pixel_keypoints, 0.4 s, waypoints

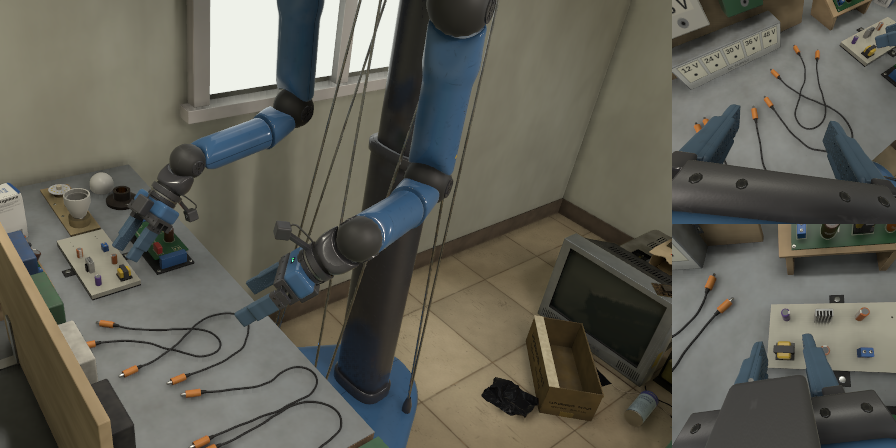R -437 53 1358, -55 83 -8, -73 -44 52, 42. L -148 132 1122, -83 48 27, 6 -42 91, 94. Base. Camera 901, 11 -84 -54

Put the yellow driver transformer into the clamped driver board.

R324497500293573503282550508 L471564500 B500500500
